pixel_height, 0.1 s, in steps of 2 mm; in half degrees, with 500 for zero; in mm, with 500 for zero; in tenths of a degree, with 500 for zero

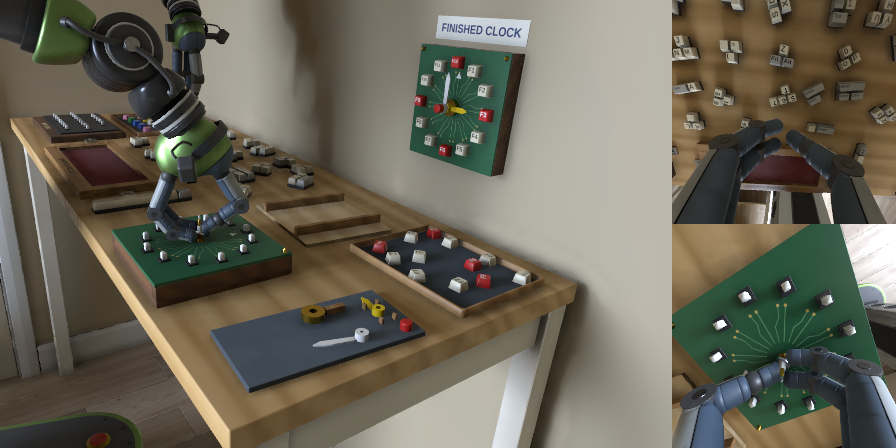R -159 276 625, 2 100 2, -97 2 -23, 0, tips 0 -8 127, 12 10 131, -12 6 129. L -279 166 1065, 0 100 0, 57 0 -82, 3, tips 0 11 145, 12 -10 147, -12 -10 147. Base. Camera 1129, 2 37 93, 100 -6 0

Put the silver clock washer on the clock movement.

R197219438500500500504t500497500i500503500m500503500 L189095481500500500501t500500500i500500500m500500500 B500500500
